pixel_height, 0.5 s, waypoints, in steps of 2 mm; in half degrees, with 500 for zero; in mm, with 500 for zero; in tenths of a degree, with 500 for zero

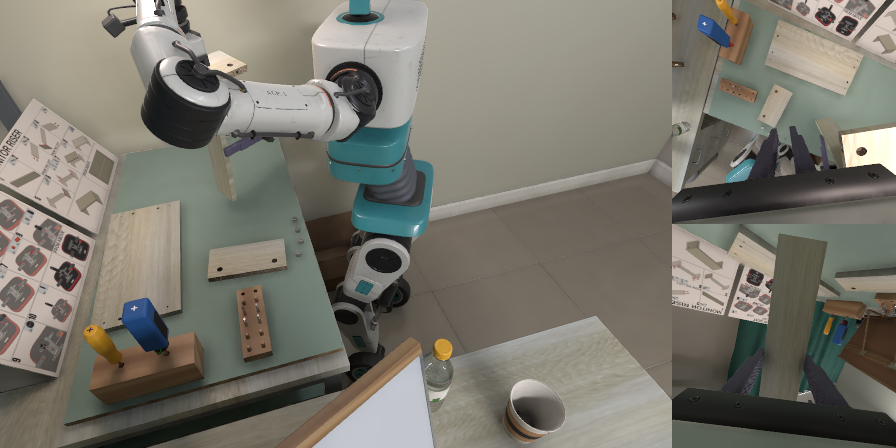R -332 532 875, -63 0 -77, 77 14 -63, 70. L -290 367 695, 0 100 0, -72 0 70, 22. Base. Camera 1534, -3 69 72, 100 4 0

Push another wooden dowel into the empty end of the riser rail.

R217142504548500560490 L213191530499512500500 B500500500
